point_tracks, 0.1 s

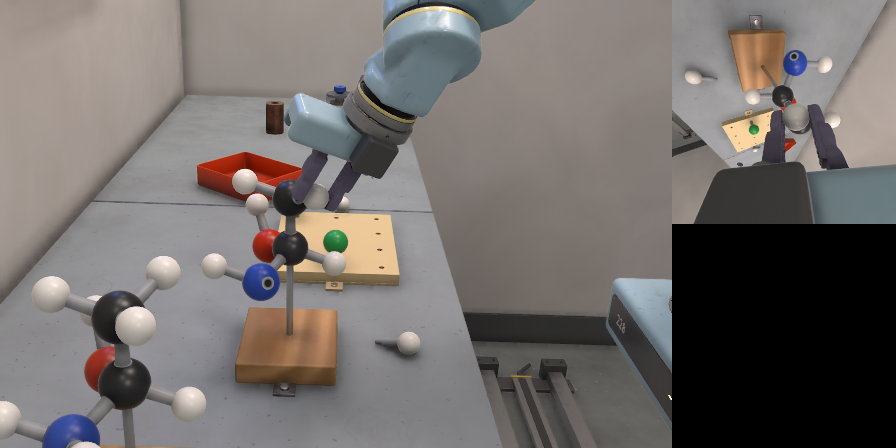R -7 -28 769, -48 73 48, -86 -27 -43, 24. Base. Camera 475, 3 -93 -37
0: (388.3, 98.2, 0.711)
1: (346.4, 201.2, 0.779)
2: (308.4, 188.6, 0.760)
base: (0.000, 0.000, 0.000)

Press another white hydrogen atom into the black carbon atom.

0: (384.0, 100.2, 0.717)
1: (332.5, 198.7, 0.780)
2: (315.5, 193.1, 0.771)
